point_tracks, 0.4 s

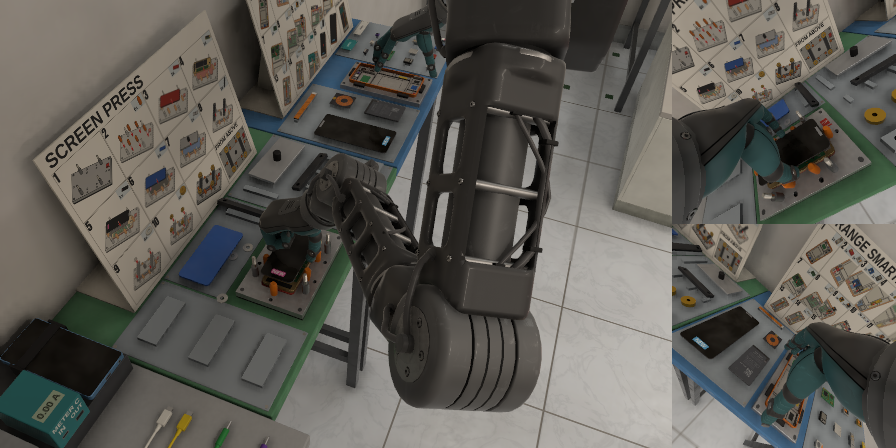R 147 -328 1279, -2 68 73, -98 -16 13, 96, tips 15 -12 123, 21 106 124, 4 106 125, -13 107 122. L -73 41 988, -1 67 74, 92 30 -25, 35, tips 15 -13 124, 16 -80 126, 7 -45 63, -10 -43 56. Base. Camera 801, 2 -68 -73
0: (410.6, 14.6, 1.191)
1: (431.9, 71.2, 1.271)
2: (377.4, 64.1, 1.286)
3: (0.015, -0.012, 0.123)
4: (0.021, 0.106, 0.124)
5: (0.004, 0.106, 0.125)
6: (-0.013, 0.107, 0.122)
10: (287.0, 196.0, 0.899)
11: (305.5, 253.1, 0.981)
12: (275.3, 242.8, 0.995)
13: (0.015, -0.013, 0.124)
14: (0.016, -0.080, 0.126)
15: (0.007, -0.045, 0.063)
16: (-0.010, -0.043, 0.056)
base: (0.000, 0.000, 0.000)

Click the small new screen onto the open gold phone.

10: (287.1, 205.4, 0.910)
11: (301.2, 258.7, 0.995)
12: (279.7, 251.3, 1.005)
13: (0.016, -0.030, 0.121)
14: (0.017, -0.062, 0.123)
